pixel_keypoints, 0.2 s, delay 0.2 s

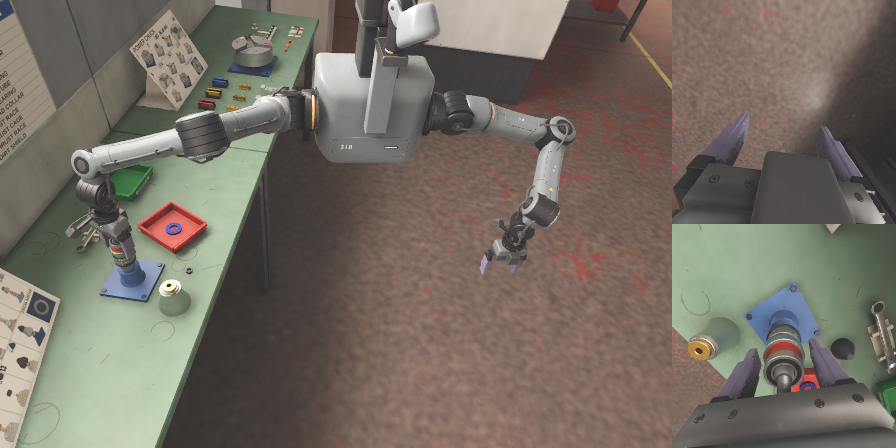R -601 64 1241, -8 68 72, -88 -38 27, 67. L 536 148 1474, -8 69 72, -99 1 -12, 94. Base. Camera 2043, 8 -69 -72

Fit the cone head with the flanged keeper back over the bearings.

R265459456292518457265497460 L673530500 B500500500
